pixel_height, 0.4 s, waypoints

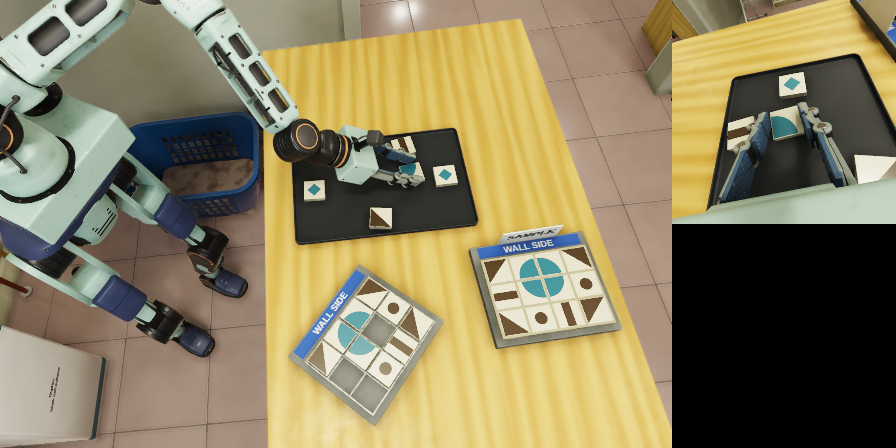R 83 845 535, 75 64 16, 20 1 -98, 44. Base. Camera 880, -8 90 44, 100 9 0

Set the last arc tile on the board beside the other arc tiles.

R408166052499499501492
